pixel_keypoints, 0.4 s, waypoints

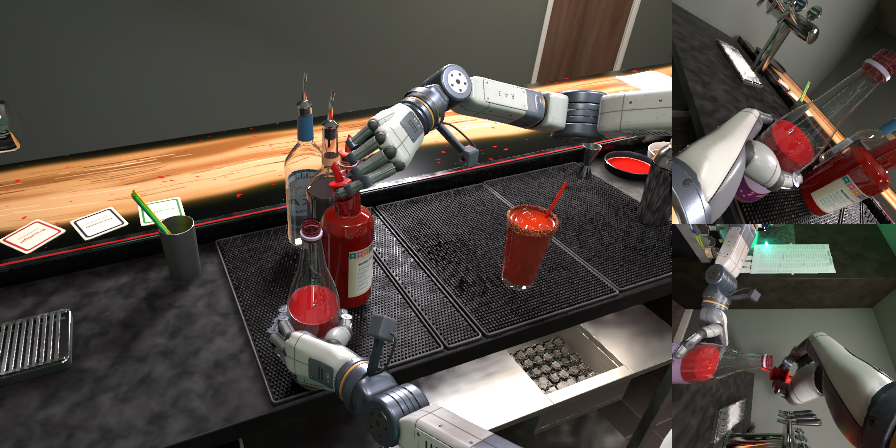R 12 -50 720, -81 56 17, -1 28 -96, 6, tips 16 32 124, 16 61 125, 6 45 63, -10 43 56, -22 41 51. L -31 138 789, 1 -35 94, 100 1 -1, 70, tips 15 -7 125, 21 -93 126, 4 -91 125, -12 -93 122, -28 -91 108. Camera 682, 0 -83 -56

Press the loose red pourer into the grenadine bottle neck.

R562383440478446424479454432t502516495i502485495m500500500r500499500l501499501 L474707500503636500454635500t498486499i500501500m501507499r500505501l500500500
